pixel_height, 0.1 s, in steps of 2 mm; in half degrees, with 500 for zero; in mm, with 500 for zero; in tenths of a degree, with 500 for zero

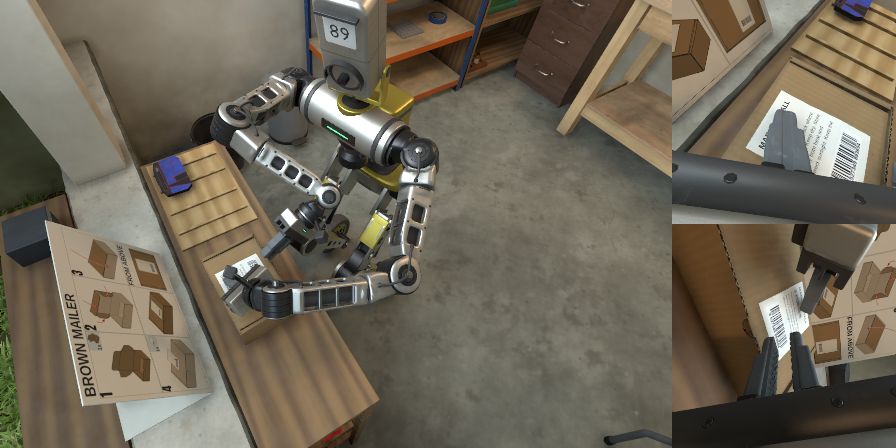R -153 839 507, -72 46 -52, -38 -89 -27, 14. L -242 853 436, -65 56 50, 61 1 79, 0. Base. Camera 1681, 2 81 58, 100 -2 0

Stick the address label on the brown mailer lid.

R263239433501493500500 L229281412500500499500 B500500500
